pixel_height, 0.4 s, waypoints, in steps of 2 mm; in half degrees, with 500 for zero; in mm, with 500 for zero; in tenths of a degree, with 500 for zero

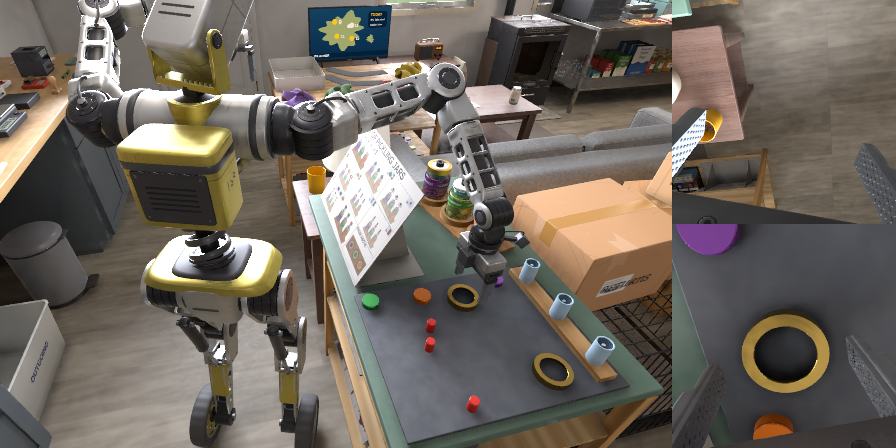R 325 686 643, 0 100 0, 30 0 -95, 88. L -302 374 1177, 0 100 0, -99 0 11, 110. Base. Camera 1530, 0 62 78, 100 -1 0

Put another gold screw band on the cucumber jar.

R463295401500500500500 L232075578 B500500500
